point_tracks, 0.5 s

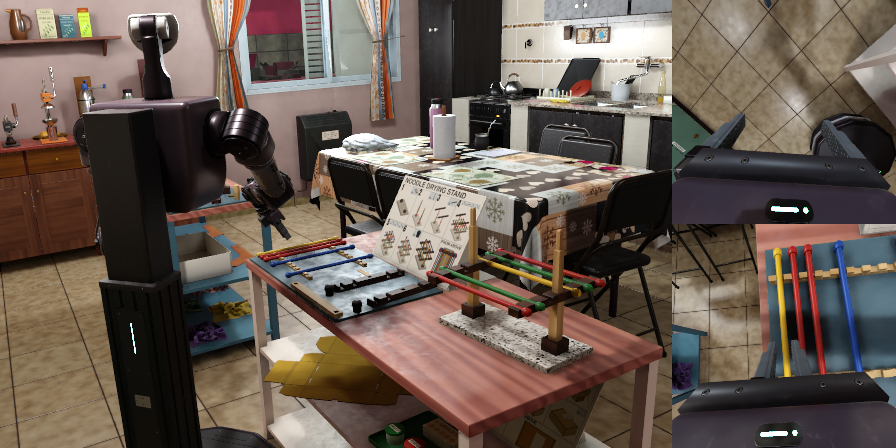R -180 39 2271, 49 74 46, 47 22 -85, 21. L -729 99 2208, 2 91 41, 94 13 -32, 110. Base. Camera 725, -5 -96 -27
0: (266.4, 208.7, 2.216)
1: (282.3, 232.5, 2.289)
2: (286.9, 235.2, 2.254)
10: (119.2, 219.9, 2.158)
11: (140.4, 254.2, 2.186)
12: (109.2, 248.8, 2.229)
base: (0.000, 0.000, 0.000)

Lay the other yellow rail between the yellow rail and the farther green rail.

0: (267.7, 214.4, 2.221)
1: (283.4, 238.0, 2.294)
2: (288.1, 240.8, 2.259)
